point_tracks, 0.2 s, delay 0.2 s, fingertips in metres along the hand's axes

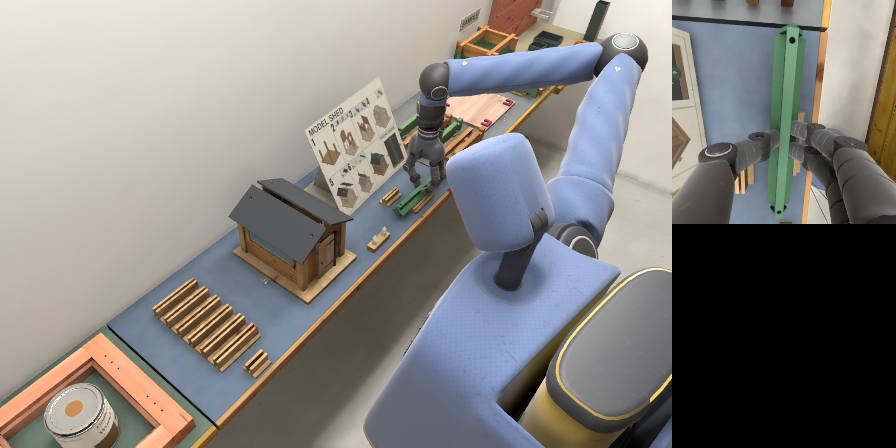R 262 -119 1570, 2 73 68, 77 42 -48, 7, tips 0 -15 176, 15 15 178, -15 15 178. Base. Camera 1066, 2 -71 -70
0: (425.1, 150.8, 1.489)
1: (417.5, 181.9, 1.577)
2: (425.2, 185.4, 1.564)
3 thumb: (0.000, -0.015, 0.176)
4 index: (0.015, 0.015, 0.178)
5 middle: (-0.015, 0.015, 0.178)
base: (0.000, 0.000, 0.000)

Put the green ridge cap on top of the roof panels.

0: (426.4, 144.1, 1.472)
1: (419.6, 176.4, 1.558)
2: (425.3, 178.9, 1.548)
3 thumb: (0.000, 0.012, 0.162)
4 index: (0.015, -0.004, 0.169)
5 middle: (-0.015, -0.007, 0.168)
